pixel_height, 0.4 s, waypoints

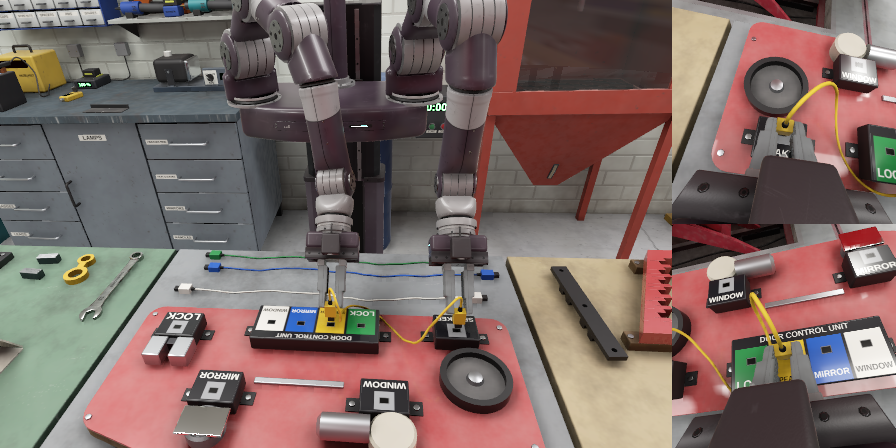R -33 521 584, -7 70 -71, -100 0 10, 19. L 188 521 558, -6 71 -70, -100 1 10, 19. Base. Camera 618, -2 52 85, 100 5 0

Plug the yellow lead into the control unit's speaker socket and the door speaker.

R330308079499500500481 L456313080499501501481
